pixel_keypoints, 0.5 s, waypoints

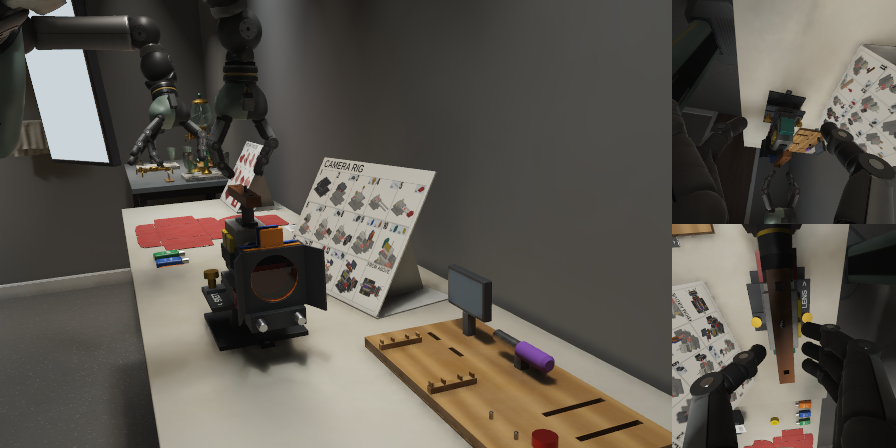R -166 -101 1090, -1 98 20, -94 6 -34, 38, tips 0 -29 144, 23 27 146, 0 27 146, -23 27 146. L -350 -150 1377, 29 93 -22, 86 -15 49, 80, tips 0 50 144, 23 -103 129, 0 -48 146, -23 -102 129. Base. Camera 406, -5 -98 -21

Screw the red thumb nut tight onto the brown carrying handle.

R402264489418369488389369490t500500500i500500500m500500500r500501500 L333329500367396501321402498t500500500i500500500m500500500r500500500 B502500500
